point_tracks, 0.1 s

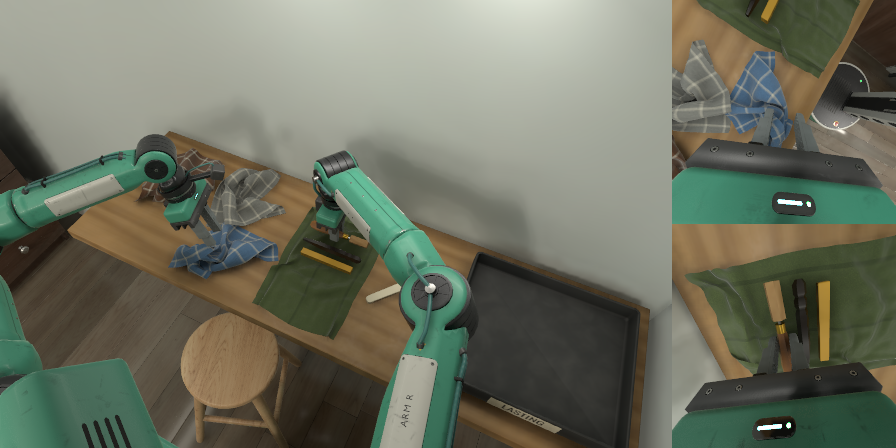R 2 19 1089, 1 59 80, -42 73 -54, 17. L -266 20 987, 31 68 67, -13 72 -68, 31. Base. Camera 927, 0 -60 -80
0: (335.5, 198.9, 0.992)
1: (339.1, 225.4, 1.099)
2: (332.5, 237.0, 1.079)
10: (181.2, 192.1, 0.907)
11: (207.4, 241.4, 0.970)
12: (214.8, 223.8, 1.005)
base: (0.000, 0.000, 0.000)

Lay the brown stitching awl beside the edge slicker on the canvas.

0: (333.9, 203.6, 1.009)
1: (337.2, 230.0, 1.114)
2: (331.5, 240.0, 1.097)
10: (181.2, 192.0, 0.908)
11: (207.4, 241.4, 0.970)
12: (214.8, 223.8, 1.005)
